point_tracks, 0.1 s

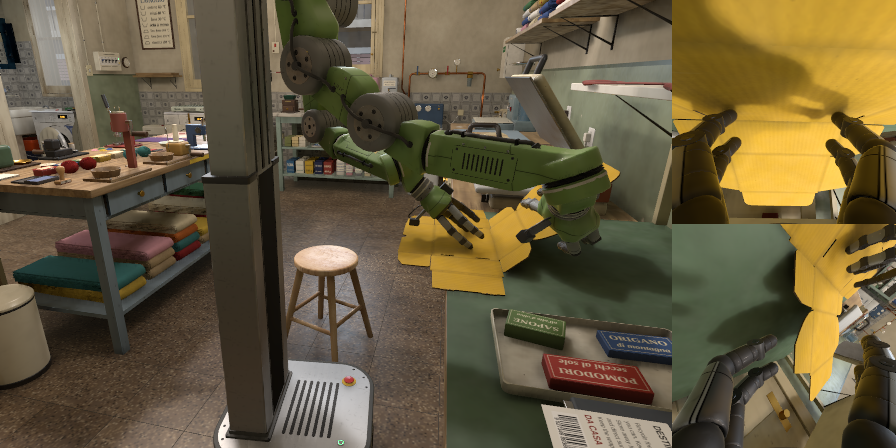R 430 17 793, 42 33 84, -43 -75 51, 89, tips 18 -15 147, 18 90 139, -18 90 139, -18 -15 147. L 343 17 1073, 77 64 2, 23 -32 92, 105, tips 18 61 147, 18 -61 147, -18 -60 147, -18 60 147. Base. Camera 1218, 0 -94 -33
0: (566.9, 209.1, 0.692)
1: (585.7, 254.6, 0.766)
2: (544.6, 210.7, 0.821)
3: (0.018, -0.015, 0.147)
4: (0.018, 0.090, 0.139)
5: (-0.018, 0.090, 0.139)
6: (-0.018, -0.015, 0.147)
10: (434.4, 199.4, 1.070)
11: (469.2, 221.9, 1.130)
12: (472.2, 238.3, 1.015)
13: (0.018, 0.061, 0.147)
14: (0.018, -0.061, 0.147)
15: (-0.018, -0.060, 0.147)
16: (-0.018, 0.060, 0.147)
base: (0.000, 0.000, 0.000)

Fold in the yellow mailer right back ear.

0: (567.4, 209.1, 0.692)
1: (586.0, 254.9, 0.766)
2: (544.9, 210.8, 0.821)
4: (0.018, 0.090, 0.138)
10: (434.3, 201.0, 1.072)
11: (469.0, 224.1, 1.127)
12: (471.8, 239.0, 1.025)
13: (0.019, 0.057, 0.147)
14: (0.018, -0.055, 0.148)
15: (-0.018, -0.061, 0.147)
